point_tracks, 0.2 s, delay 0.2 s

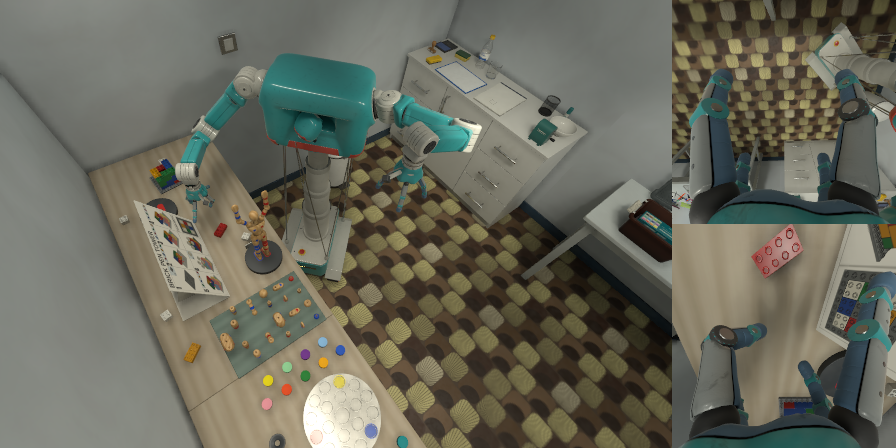R -583 -85 1450, -7 53 84, -99 -11 -1, 53, tips 0 -33 123, 95 0 110, 0 33 123, -93 0 112. L 205 -105 1041, -7 54 84, -98 -21 5, 126, tips 0 73 123, 73 0 123, 0 -73 123, -73 0 123. Base. Camera 1321, 7 -54 -84
0: (193.4, 186.2, 1.349)
1: (209.8, 204.4, 1.450)
2: (193.0, 202.5, 1.450)
3: (0.000, -0.033, 0.123)
4: (0.095, 0.000, 0.110)
5: (0.000, 0.033, 0.123)
6: (-0.093, 0.000, 0.112)
10: (410.2, 163.0, 0.941)
11: (377.4, 184.7, 1.045)
12: (423.4, 194.1, 1.038)
13: (0.000, 0.073, 0.123)
14: (0.073, 0.000, 0.123)
15: (0.000, -0.073, 0.123)
16: (-0.073, 0.000, 0.123)
base: (0.000, 0.000, 0.000)

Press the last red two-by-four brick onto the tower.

0: (208.6, 203.6, 1.351)
1: (223.2, 222.1, 1.448)
2: (207.7, 217.4, 1.455)
3: (0.000, -0.034, 0.123)
4: (0.096, 0.000, 0.109)
5: (0.000, 0.034, 0.123)
6: (-0.096, 0.000, 0.108)
10: (410.3, 163.1, 0.941)
11: (377.4, 184.8, 1.045)
12: (423.4, 194.2, 1.038)
